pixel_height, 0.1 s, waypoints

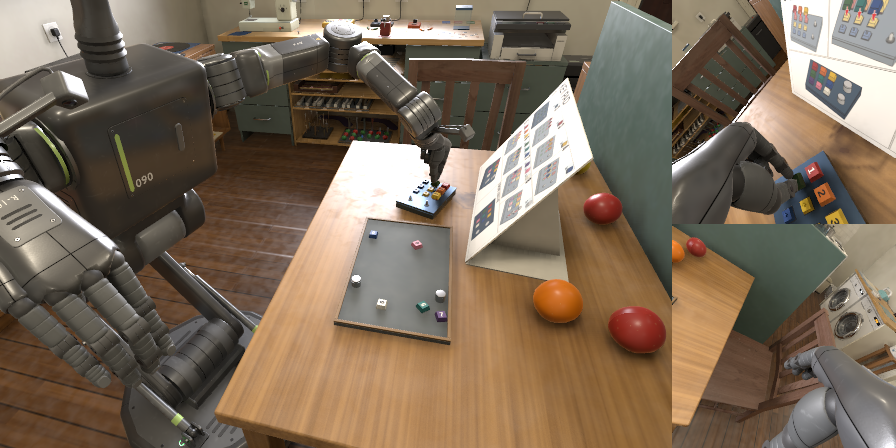R -208 271 228, 0 100 0, 87 0 -50, 96, tips 15 -12 123, 21 106 124, 4 106 125, -13 107 122, -28 104 102. L 236 511 879, 0 100 0, -57 0 -82, 0, tips 16 -38 124, 17 -54 125, 7 -43 73, -10 -40 65, -22 -39 59. Camera 560, -2 60 80, 100 4 0

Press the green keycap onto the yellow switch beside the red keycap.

R112322289500502500500 L435175048500501500500t499498500i500502500m500500502r500500501l500500501
